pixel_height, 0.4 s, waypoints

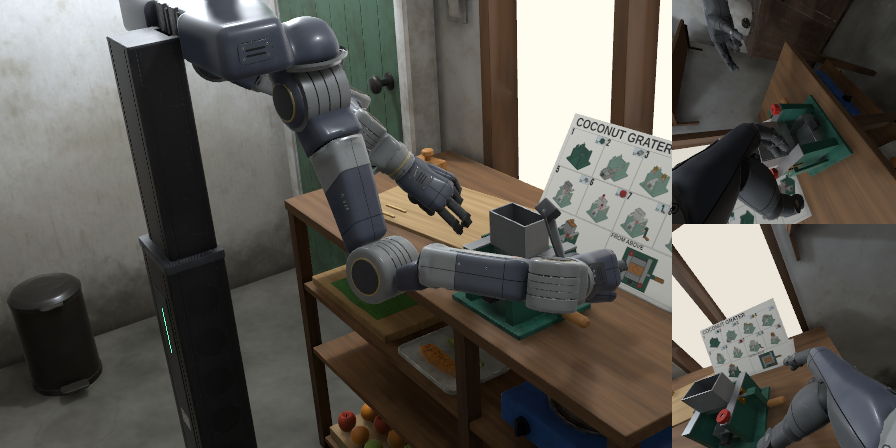R 305 653 1174, -16 50 85, 98 1 18, 96, tips 15 -12 123, 24 106 124, 7 107 126, -10 40 66, -21 39 59. L 139 682 1465, 37 79 49, -67 -15 73, 61, tips 15 -9 125, 24 -85 126, 6 -85 126, -10 -40 66, -21 -39 59. Base. Camera 870, -4 42 91, 99 10 0

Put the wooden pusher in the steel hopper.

R571268216t500500500i500500500m500500500r500500500l500500500 L425194175483455508501t500500500i500500500r500500500l501500499 B500500500
